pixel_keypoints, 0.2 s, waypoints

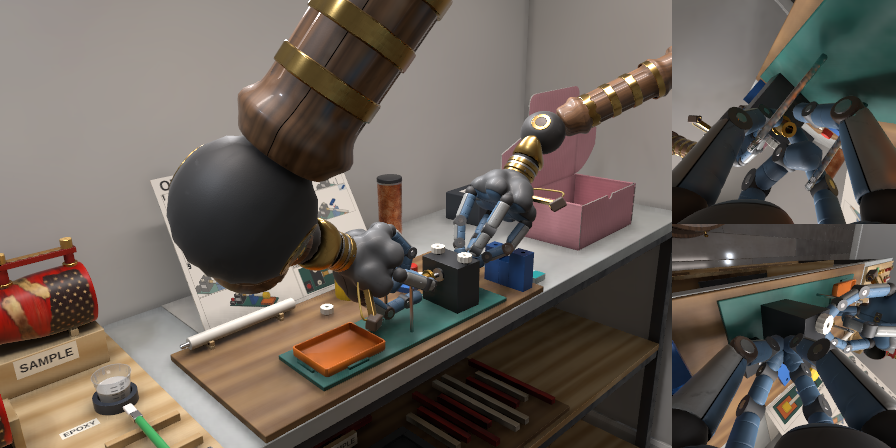R 245 61 1100, -53 83 -16, -85 -52 11, 4, tips 0 -12 181, 11 -1 181, -1 11 181, -12 -1 181. L 144 95 1033, 73 27 62, -36 93 1, 0, tips 0 29 179, 16 1 179, 0 26 114, -18 2 179. Base. Camera 515, -5 -95 -32

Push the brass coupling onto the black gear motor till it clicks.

R663468499635552500627545499t500508496i491501495m501492495r511501494 L534556500t500500500i494500497m500500500r505499497 B500500500
